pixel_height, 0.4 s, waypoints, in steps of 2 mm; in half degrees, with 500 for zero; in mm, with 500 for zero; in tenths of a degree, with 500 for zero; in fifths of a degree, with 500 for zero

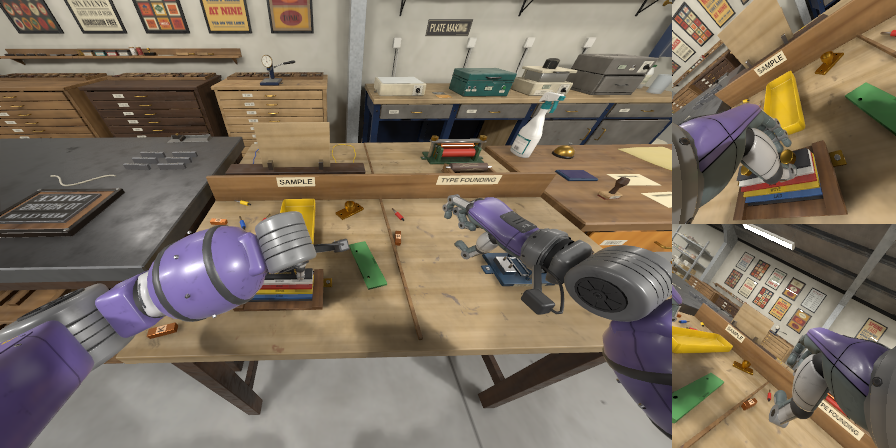R 230 311 328, -25 79 56, -32 -62 72, 28, tips 16 17 107, 16 76 108, 6 43 74, -10 40 66. L -86 418 316, 0 100 0, 30 0 -95, 28, tips 15 -25 124, 24 -68 126, 6 -68 126, -10 -40 66. Base. Head 0 42. Camera 1365, 0 67 74, 100 0 0

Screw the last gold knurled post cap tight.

R449229527500500500501t500500500i500500500m500500500r500500499 L298267473500500500475t500493500i500509500m500509500r500500500 B500500500
